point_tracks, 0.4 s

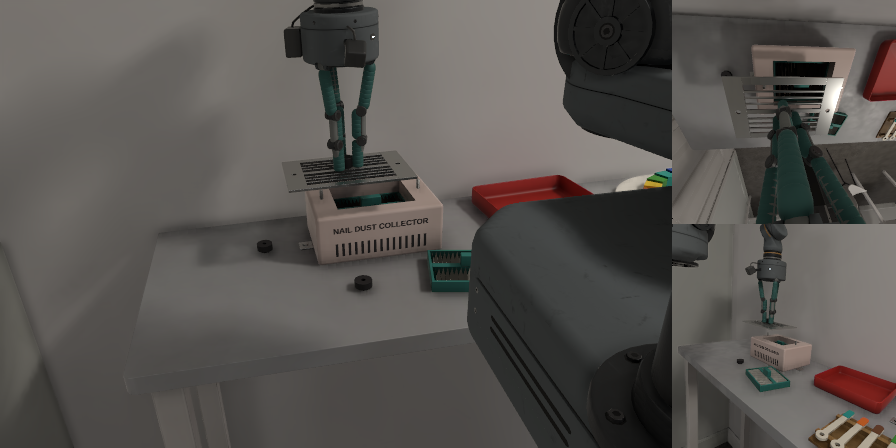R 14 -94 795, 5 89 45, 59 -39 71, 17. Camera 417, -5 -90 -44
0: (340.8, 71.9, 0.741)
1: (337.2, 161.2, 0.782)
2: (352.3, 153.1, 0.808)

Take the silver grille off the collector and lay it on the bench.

0: (284.2, 85.2, 0.678)
1: (285.1, 181.0, 0.720)
2: (300.7, 172.9, 0.742)
